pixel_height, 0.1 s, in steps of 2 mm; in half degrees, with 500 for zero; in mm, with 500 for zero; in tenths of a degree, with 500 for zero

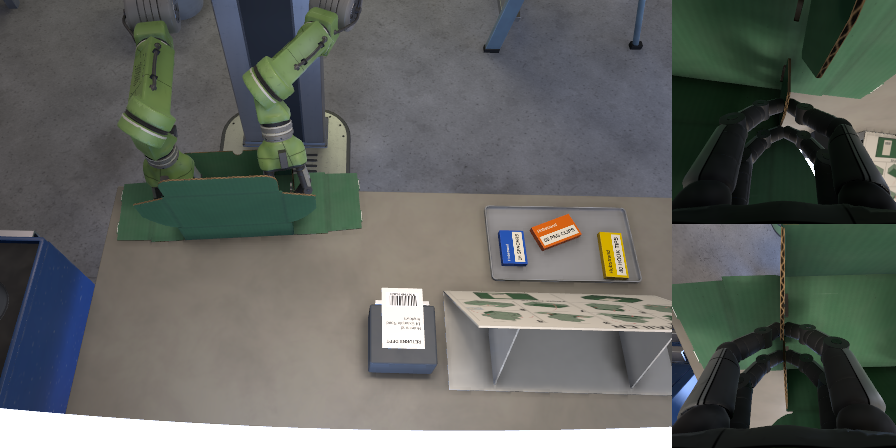R -323 1033 587, 1 100 -2, 100 -1 6, 0, tips 18 -8 146, 18 6 145, -18 7 145, -18 -6 145. L -94 1006 551, 12 82 -56, 98 1 22, 0, tips 18 7 145, 18 -6 145, -18 -5 145, -18 5 145. Base. Camera 1898, 0 89 45, 100 0 0

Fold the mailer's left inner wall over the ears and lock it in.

R183192432500504500500t500514493i500480489m500480490r500520490 L290205443501504499500t501482489i496525485m500526484r500474484 B500500500
